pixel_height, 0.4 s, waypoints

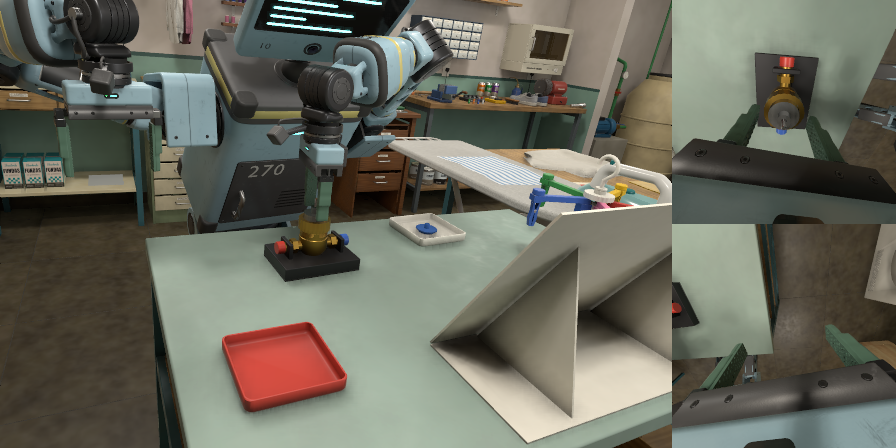R -317 221 706, 0 100 0, -84 0 -55, 110. L -7 297 814, 0 100 0, -32 0 95, 66. Base. Camera 411, 4 37 93, 100 -10 0

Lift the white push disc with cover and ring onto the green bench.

R113164190 L316198129500505500499 B500500500
